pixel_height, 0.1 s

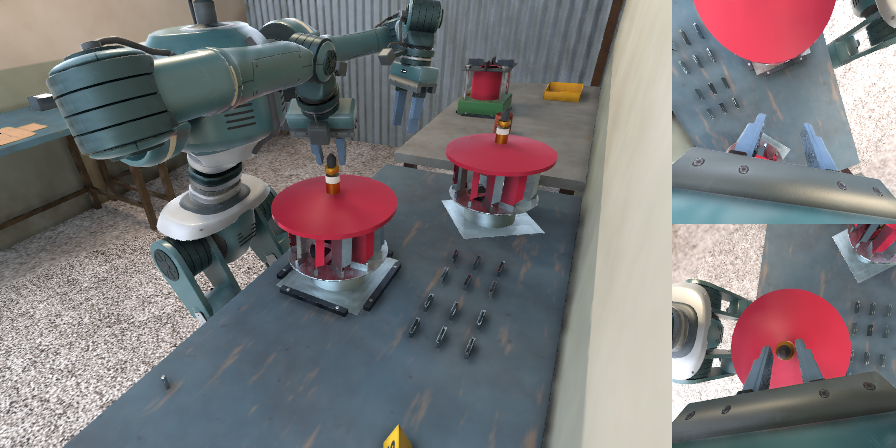R -26 284 704, 8 90 42, 98 0 -19, 32. L 134 278 863, -16 98 -8, -41 0 91, 50. Base. Camera 561, -3 52 85, 100 6 0

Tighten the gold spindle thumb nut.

R330155279500500500504 L403122282 B500500500
